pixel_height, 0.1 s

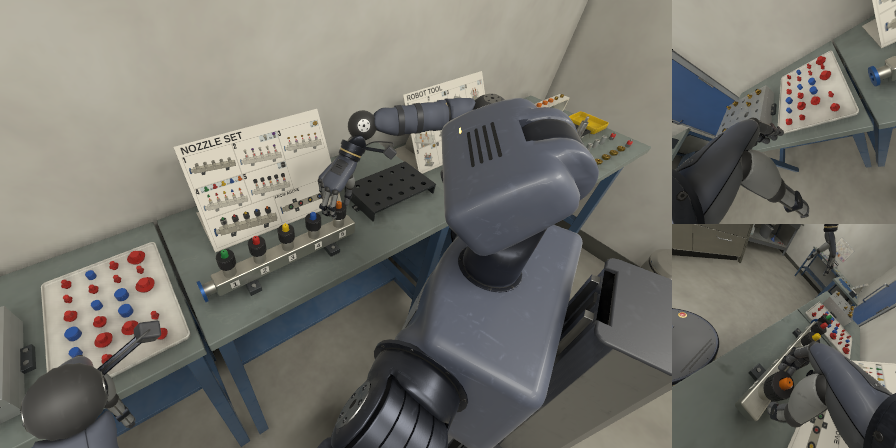R 14 637 715, 1 100 0, -65 1 -76, 48, tips 15 15 125, 24 78 125, 6 78 125, -10 40 66, -22 39 59. L -360 593 208, 0 100 0, 83 0 -56, 96, tips 15 12 123, 21 -106 124, 4 -106 125, -13 -107 122, -28 -104 102. Base. Camera 761, 1 70 71, 100 -1 0

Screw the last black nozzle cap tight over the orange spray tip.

R338206124500447500499t500500500i500499500m500500500r500500500l500499500 L105397168 B500500500
